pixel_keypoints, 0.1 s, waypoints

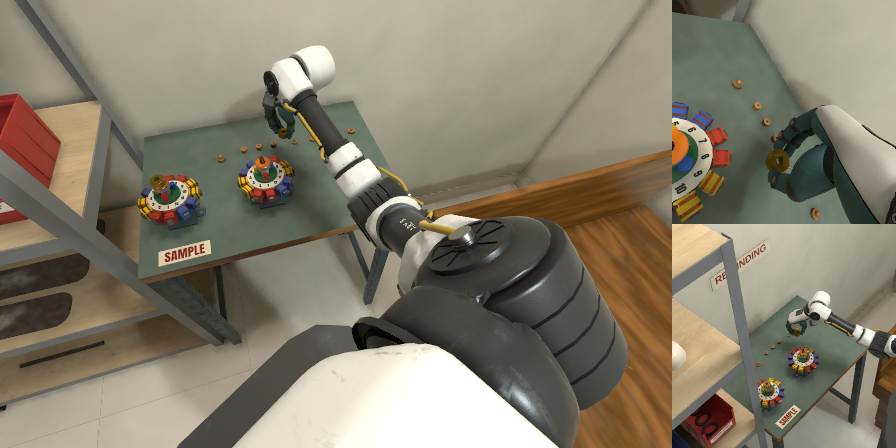R -136 -241 784, -1 55 83, -75 -56 36, 22, tips 15 27 124, 24 64 125, 7 64 125, -10 43 56, -22 41 51. Base. Head -45 55. Camera 1456, 2 -55 -83

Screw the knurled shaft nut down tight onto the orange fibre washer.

R430285415444358432434354421t501517495i499492498m500491496r500499500l500500500 B501500500 E502500
